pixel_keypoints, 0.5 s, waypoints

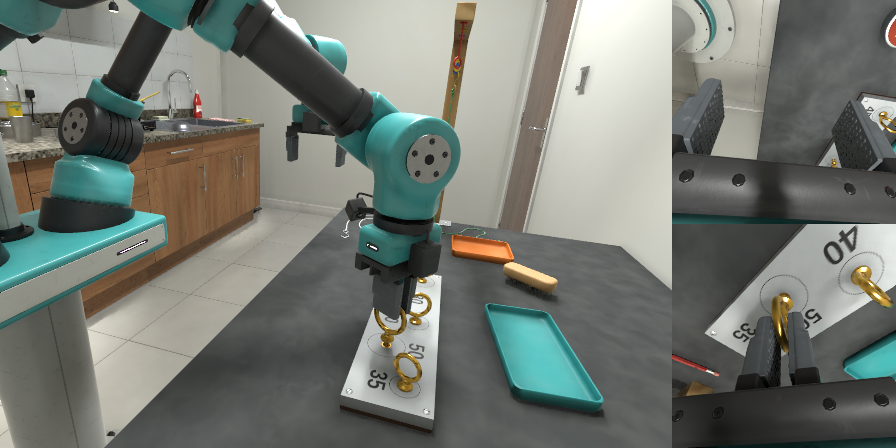R 71 99 481, -7 94 33, 76 -17 63, 11. L -42 -140 798, -6 94 33, 96 15 -24, 94. Camera 331, 6 -94 -33

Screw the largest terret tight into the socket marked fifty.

R567480500549617512562613489 L482310499
